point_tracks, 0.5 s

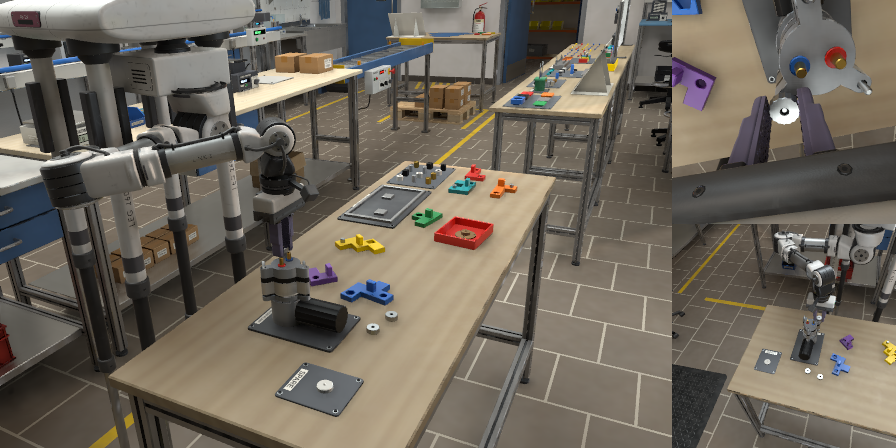R -106 46 1155, 3 92 38, -48 35 -81, 24. Base. Camera 628, -4 -92 -39
0: (277.7, 189.2, 1.110)
1: (287.6, 242.0, 1.173)
2: (275.4, 250.4, 1.138)
base: (0.000, 0.000, 0.000)

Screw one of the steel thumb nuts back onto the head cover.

0: (277.4, 188.8, 1.109)
1: (291.3, 246.2, 1.152)
2: (271.6, 245.4, 1.158)
